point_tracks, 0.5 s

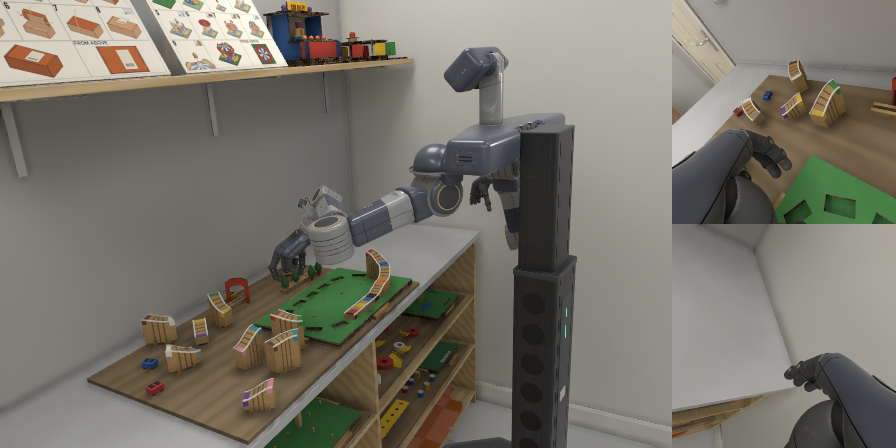R 553 -72 2050, 8 96 28, -29 -25 93, 96, tips 15 -12 123, 21 106 124, 4 106 125, -13 107 122, -28 104 102. L -133 141 1533, 0 91 41, 88 -19 43, 53, tips 15 -13 124, 24 -81 126, 7 -80 125, -10 -40 66, -21 -39 59. Base. Camera 725, -8 -96 -28
0: (479.6, 173.2, 2.016)
1: (488.2, 207.4, 1.996)
2: (471.9, 200.8, 2.104)
3: (0.015, -0.012, 0.123)
4: (0.021, 0.106, 0.124)
5: (0.004, 0.106, 0.125)
6: (-0.013, 0.107, 0.122)
7: (-0.028, 0.104, 0.102)
10: (286.8, 234.6, 1.483)
11: (299.9, 269.6, 1.549)
12: (276.5, 275.5, 1.517)
13: (0.015, -0.013, 0.124)
14: (0.024, -0.081, 0.126)
15: (0.007, -0.080, 0.125)
16: (-0.010, -0.040, 0.066)
17: (-0.021, -0.039, 0.059)
base: (0.000, 0.000, 0.000)

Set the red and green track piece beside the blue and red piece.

0: (479.6, 173.2, 2.016)
1: (488.1, 207.4, 1.996)
2: (471.9, 200.8, 2.104)
10: (288.8, 242.1, 1.431)
11: (294.7, 275.9, 1.508)
12: (275.8, 284.8, 1.456)
14: (0.023, -0.080, 0.126)
17: (-0.021, -0.040, 0.059)
